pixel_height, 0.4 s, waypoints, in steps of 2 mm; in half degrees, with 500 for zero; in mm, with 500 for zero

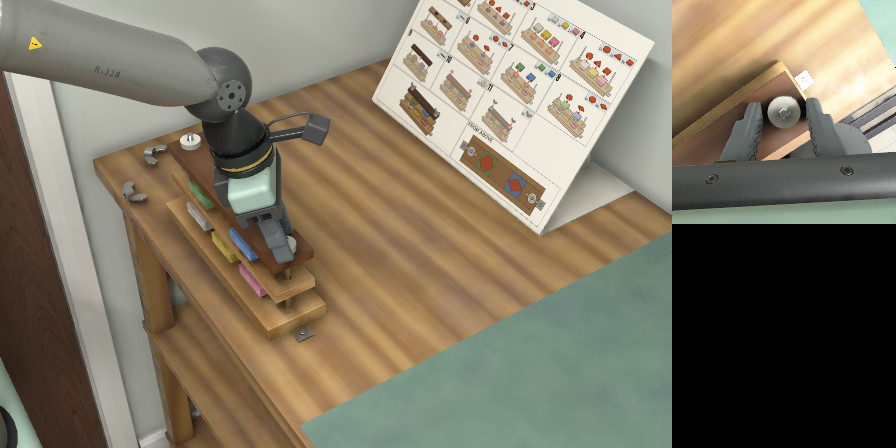R -66 706 801, 27 96 1, 5 0 -100, 38. Camera 1662, 0 65 76, 100 0 0

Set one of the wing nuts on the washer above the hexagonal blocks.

R280227486500500501500
